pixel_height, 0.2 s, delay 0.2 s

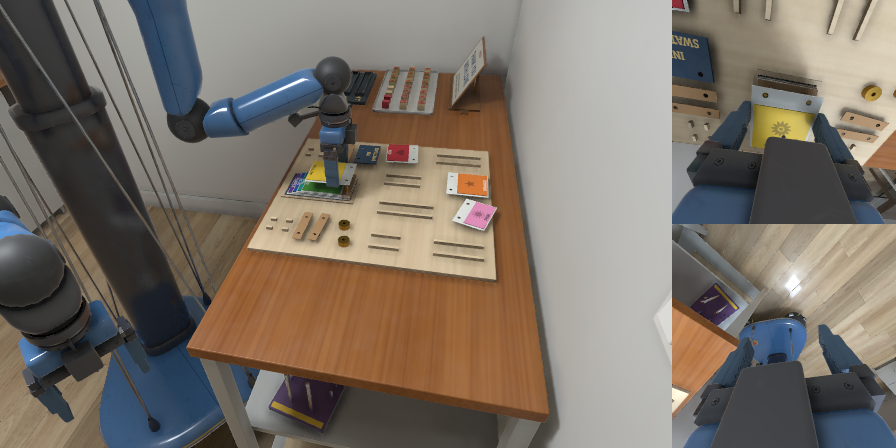R -342 536 320, 0 100 0, -75 0 -66, 94. L -22 560 870, 0 100 0, -23 0 -97, 89. Base. Camera 626, -3 64 77, 100 5 0

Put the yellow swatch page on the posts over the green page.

R103383090 L337172058500500500495 B500500500
